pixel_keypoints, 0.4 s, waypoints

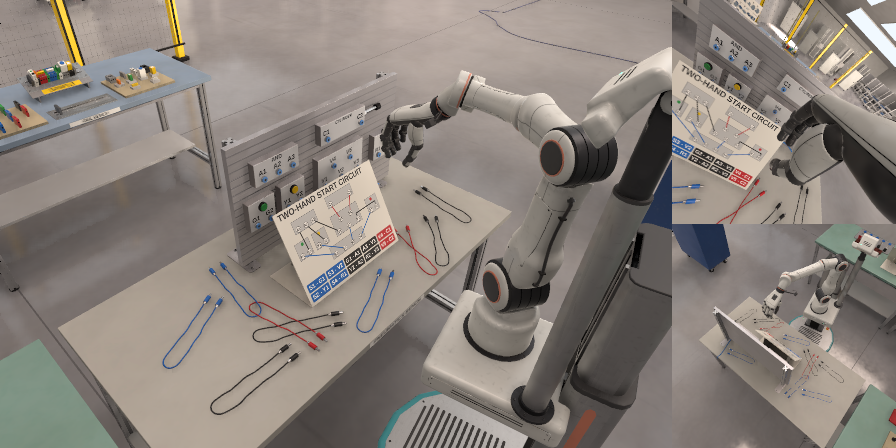R 181 -197 1401, -10 72 68, -72 -53 45, 38, tips 21 37 177, 30 96 178, 6 96 178, -18 97 173, -39 100 155. Base. Camera 1093, 1 -78 -63

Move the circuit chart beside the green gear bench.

R569344500570405498552389501t500500500i500500500m500500500r500499500l500500500 B523611500
